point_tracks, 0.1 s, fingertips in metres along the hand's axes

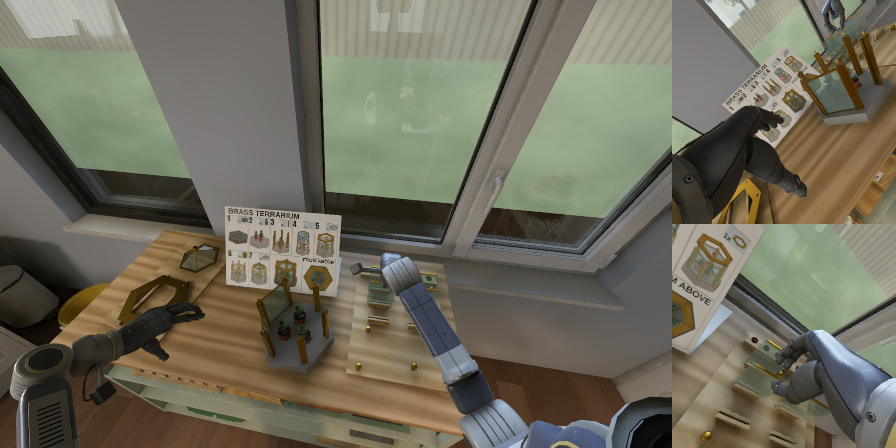R 152 169 774, 2 67 74, 16 -73 66, 24, tips 16 27 124, 24 66 126, 6 66 125, -10 40 66, -21 39 60. L -390 281 633, 19 53 83, -54 76 -36, 96, tips 15 12 123, 21 -106 124, 4 -106 125, -13 -107 122, -28 -104 102. Base. Camera 801, 0 -76 -65
0: (389.4, 255.1, 0.685)
1: (383.7, 283.8, 0.759)
2: (384.2, 271.3, 0.788)
3 thumb: (0.016, 0.027, 0.124)
4 index: (0.024, 0.066, 0.126)
5 middle: (0.006, 0.066, 0.125)
6 ring: (-0.010, 0.040, 0.066)
7 little: (-0.021, 0.039, 0.060)
10: (142.2, 324.7, 0.534)
11: (163.5, 355.6, 0.612)
12: (198.3, 313.4, 0.654)
13 thumb: (0.015, 0.012, 0.123)
14 index: (0.021, -0.106, 0.124)
15 middle: (0.004, -0.106, 0.125)
16 ring: (-0.013, -0.107, 0.122)
17 little: (-0.028, -0.104, 0.102)
base: (0.000, 0.000, 0.000)

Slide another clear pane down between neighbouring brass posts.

0: (388.9, 256.2, 0.688)
1: (383.3, 283.7, 0.764)
2: (383.7, 273.2, 0.789)
3 thumb: (0.015, 0.032, 0.124)
4 index: (0.024, 0.060, 0.126)
5 middle: (0.006, 0.061, 0.125)
7 little: (-0.021, 0.039, 0.059)
10: (142.2, 324.8, 0.534)
11: (163.5, 355.6, 0.612)
12: (198.3, 313.4, 0.654)
